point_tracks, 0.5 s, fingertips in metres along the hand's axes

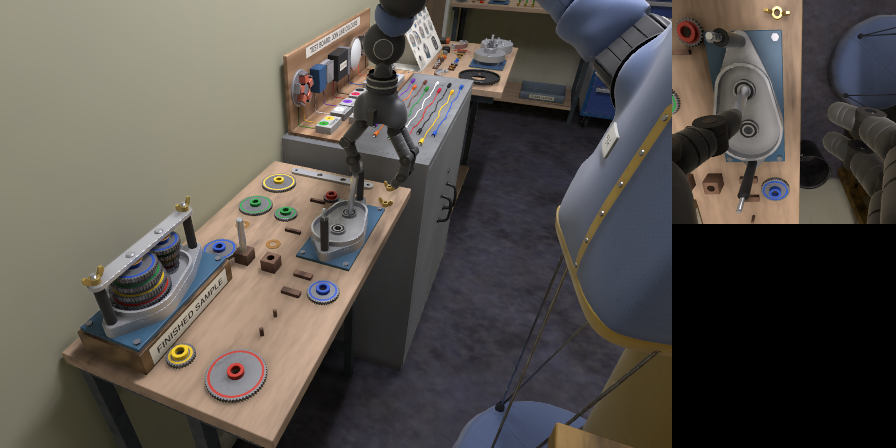R 88 -115 1005, 0 81 58, 89 27 -37, 78, tips 0 -51 177, 15 49 178, -15 49 178. Base. Camera 656, 0 -81 -58
0: (378.9, 117.2, 0.934)
1: (355.3, 164.7, 1.023)
2: (397.0, 175.0, 0.986)
3 thumb: (0.000, -0.051, 0.177)
4 index: (0.015, 0.049, 0.178)
5 middle: (-0.015, 0.049, 0.178)
base: (0.000, 0.000, 0.000)

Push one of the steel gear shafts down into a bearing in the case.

0: (373.8, 127.1, 0.952)
1: (351.2, 173.1, 1.040)
2: (392.0, 183.5, 1.004)
